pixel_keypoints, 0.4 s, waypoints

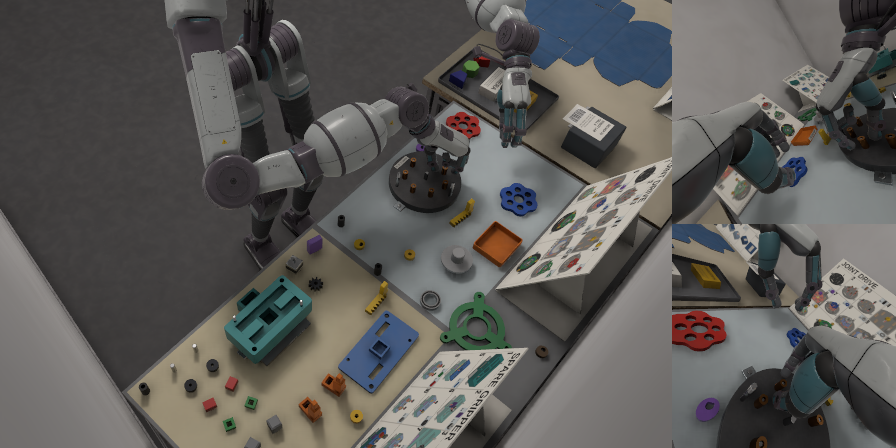R 282 -146 1735, 1 56 83, 98 16 -12, 15, tips 22 34 153, 24 83 155, 8 55 85. L 432 -221 1702, -3 88 47, -1 -47 88, 30, tips 21 -33 153, 30 -83 155, 6 -83 155. Base. Camera 2249, 3 -56 -83

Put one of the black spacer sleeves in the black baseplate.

R614365494600409495616412494t499499500i500500500m500500506 L675300500666362502671375498t500501500i500500500m500500500 B500500500
